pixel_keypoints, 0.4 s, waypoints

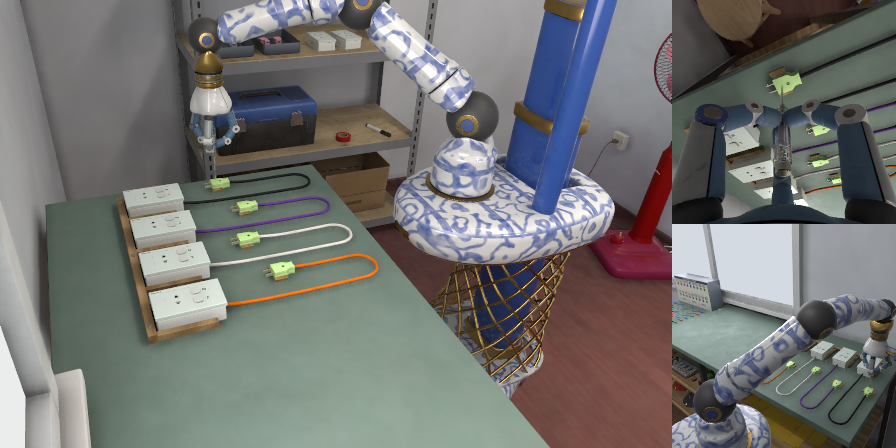R -277 -172 1325, -4 85 52, 87 28 -40, 7, tips 0 -11 130, 9 3 130, -13 4 131. Base. Camera 686, 5 -84 -54

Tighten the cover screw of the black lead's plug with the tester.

R379311500380385501385389501t500516488i485492487m522488480 B500500500
